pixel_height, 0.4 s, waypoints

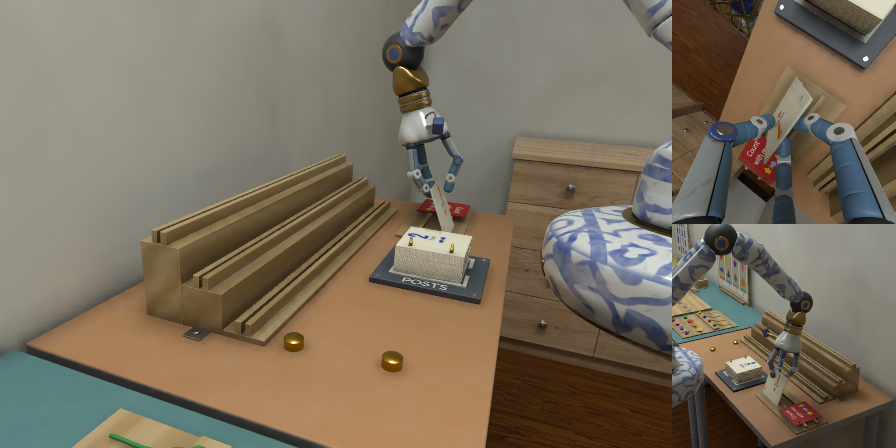R 199 209 877, 32 94 -11, -88 34 34, 22, tips 0 -20 147, 15 9 146, -16 9 147. Base. Camera 301, 1 31 95, 100 -5 0

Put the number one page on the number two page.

R433188088500500500508t500496500i505503501m495503500 B500500500
